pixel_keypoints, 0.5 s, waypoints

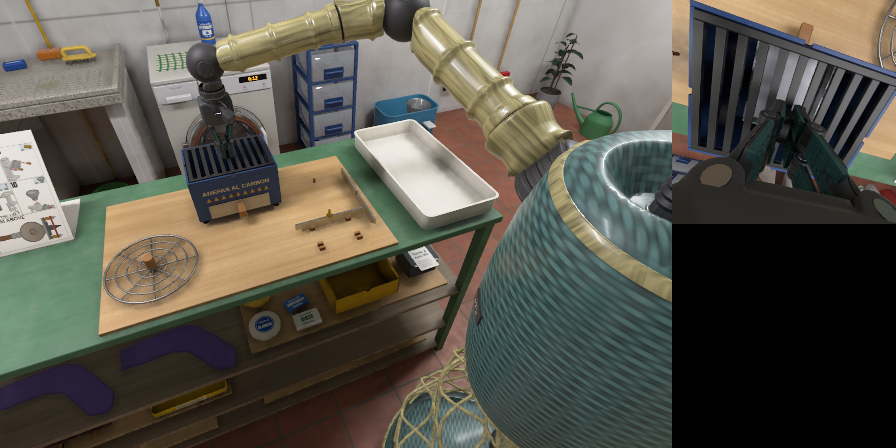R -307 -211 1022, 0 72 69, -92 26 -28, 10. Base. Camera 748, 1 -72 -69

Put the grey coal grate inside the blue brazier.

R384351536397406532390408534 B500500500
